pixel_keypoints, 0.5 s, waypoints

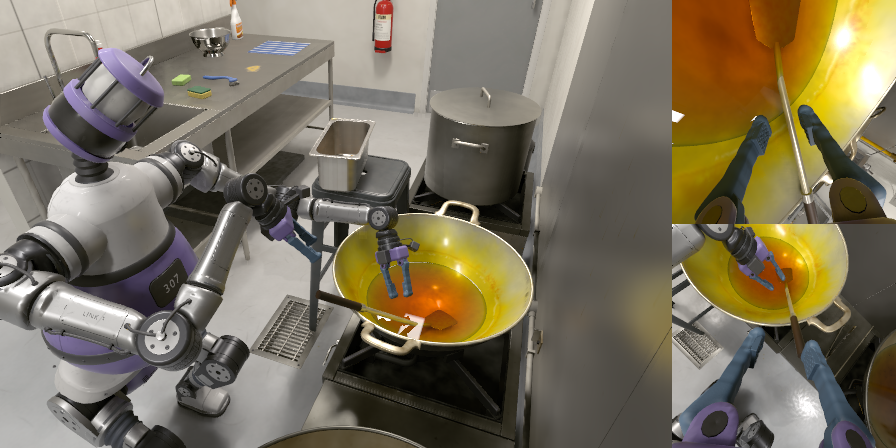R -57 54 1038, 61 57 54, 19 56 -81, 48. L 177 187 1242, 21 97 -8, 66 -20 -73, 36. Camera 1172, -1 -82 -57

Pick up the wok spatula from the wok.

R439488501 L558577495575640495560642495
